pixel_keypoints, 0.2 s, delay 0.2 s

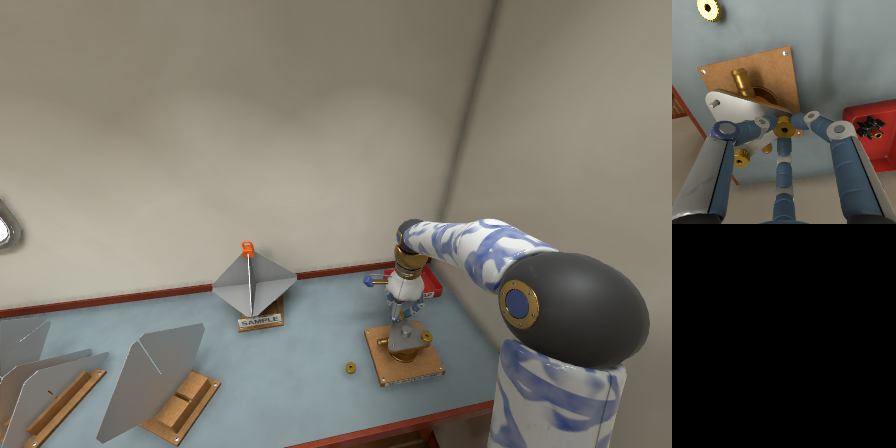R 169 238 680, 1 85 53, 52 -46 72, 19, tips 0 -17 146, 16 8 146, -15 9 146. Base. Camera 669, 0 -84 -54

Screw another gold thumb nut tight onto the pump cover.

R569583502558632521567631483t500515493i481491489m517488490 B500500500
